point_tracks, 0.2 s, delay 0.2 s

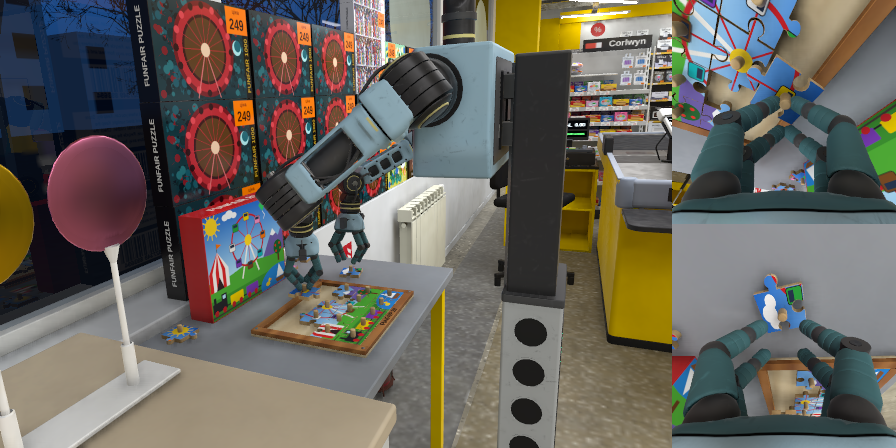R 38 100 1461, -2 99 12, 90 7 -44, 32, tips 19 -24 131, 19 24 131, -19 24 131, -19 -24 131. L -80 146 1255, 4 93 38, -100 7 -7, 6, tips 18 13 130, 19 -10 131, -19 -5 129, -19 7 130. Base. Camera 518, -5 -97 -25
0: (348.7, 216.3, 1.447)
1: (339.9, 255.9, 1.473)
2: (355.8, 257.6, 1.450)
3: (0.019, -0.024, 0.131)
4: (0.019, 0.024, 0.131)
5: (-0.019, 0.024, 0.131)
6: (-0.019, -0.024, 0.131)
10: (300.5, 237.3, 1.210)
11: (298.2, 281.0, 1.254)
12: (308.7, 280.2, 1.256)
13: (0.018, 0.013, 0.130)
14: (0.019, -0.010, 0.131)
15: (-0.019, -0.005, 0.129)
16: (-0.019, 0.007, 0.130)
base: (0.000, 0.000, 0.000)

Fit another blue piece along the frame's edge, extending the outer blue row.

0: (348.8, 217.6, 1.448)
1: (340.1, 257.0, 1.475)
2: (355.9, 258.8, 1.452)
3: (0.019, -0.025, 0.131)
10: (300.7, 238.6, 1.211)
11: (299.7, 282.1, 1.256)
12: (307.6, 281.5, 1.257)
13: (0.018, 0.005, 0.127)
14: (0.019, 0.002, 0.125)
15: (-0.019, 0.005, 0.125)
16: (-0.019, -0.004, 0.125)
